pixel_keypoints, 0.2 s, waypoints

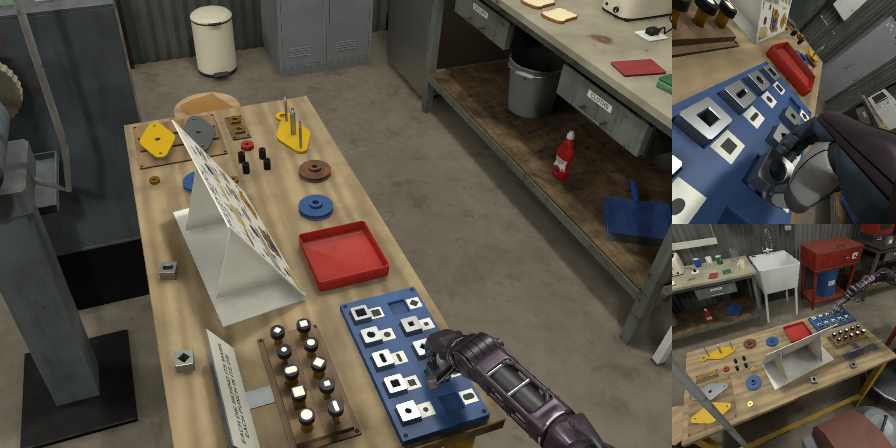R 195 270 1187, 5 68 73, -33 -68 66, 30, tips 12 17 104, 19 60 105, 5 60 105, -9 35 47, -18 35 42. Base. Camera 1843, 1 -76 -65

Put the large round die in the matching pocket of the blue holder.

R604658501604722505596698497t502524493i499488496m500488496r500500500l500500500
